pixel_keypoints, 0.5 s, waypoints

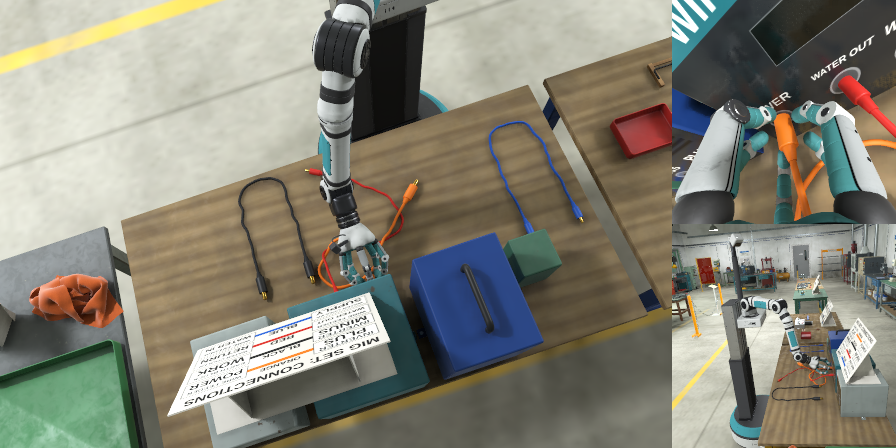R 87 143 1432, 34 94 10, -6 -8 100, 51, tips 0 -29 146, 27 -8 146, 20 28 147, -22 31 147, -27 -9 146. Base. Camera 1490, -10 -32 -94

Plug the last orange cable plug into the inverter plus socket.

R508476493524544496522539491t500500500i501499500m497496500r504495500l500500500 B500500500
